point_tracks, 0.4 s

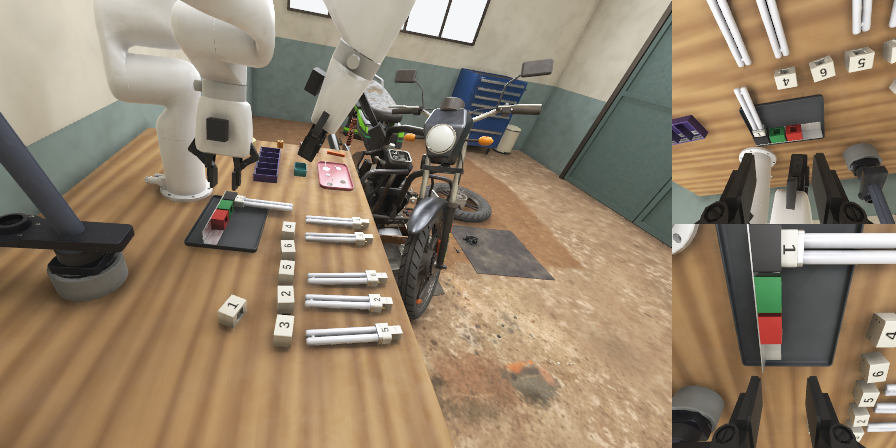R -229 -98 618, -16 89 42, 99 12 11, 36. L -44 -156 579, -48 69 55, -17 54 -82, 46. Camera 442, 16 -81 -56
0: (223.7, 114.2, 0.568)
1: (209.4, 173.3, 0.615)
2: (237.4, 177.1, 0.621)
10: (342.8, 83.6, 0.513)
11: (308.0, 147.9, 0.552)
12: (316.1, 137.0, 0.607)

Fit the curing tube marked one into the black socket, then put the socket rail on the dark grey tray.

0: (225.2, 111.3, 0.568)
1: (210.8, 170.6, 0.615)
2: (238.8, 174.5, 0.621)
10: (342.8, 83.6, 0.514)
11: (308.1, 147.9, 0.552)
12: (316.1, 137.0, 0.607)
